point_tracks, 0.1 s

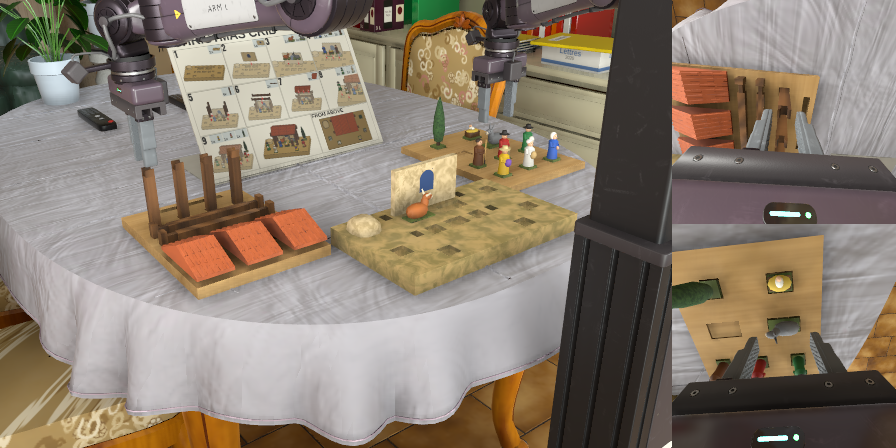R 334 -230 1444, 2 91 42, 82 -25 51, 63. L -297 -107 1079, 3 91 42, -57 -33 75, 28. Base. Camera 1252, -2 -91 -42
0: (499.6, 54.3, 1.394)
1: (481.0, 115.9, 1.423)
2: (508.9, 109.1, 1.465)
10: (132.9, 77.6, 1.029)
11: (138.7, 150.5, 1.097)
12: (150.1, 158.3, 1.061)
base: (0.000, 0.000, 0.000)

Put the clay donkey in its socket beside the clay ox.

0: (498.5, 67.6, 1.404)
1: (480.1, 128.6, 1.433)
2: (507.7, 121.2, 1.476)
10: (132.9, 77.6, 1.029)
11: (138.8, 150.5, 1.098)
12: (150.2, 158.3, 1.061)
